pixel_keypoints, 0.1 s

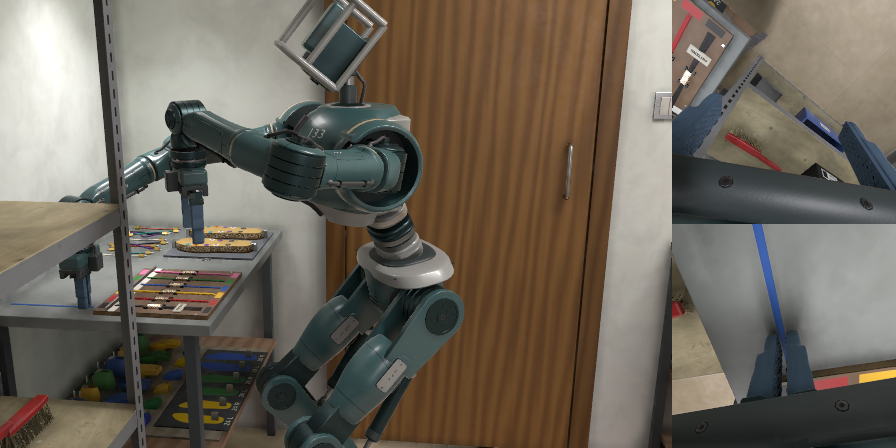R -557 173 1574, 0 97 26, 8 -26 96, 6. L -269 9 1335, 0 97 26, 34 24 -91, 110. Base. Camera 582, 0 -97 -26

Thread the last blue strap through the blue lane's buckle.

R245529498249608500252604496 L354412500 B500500500
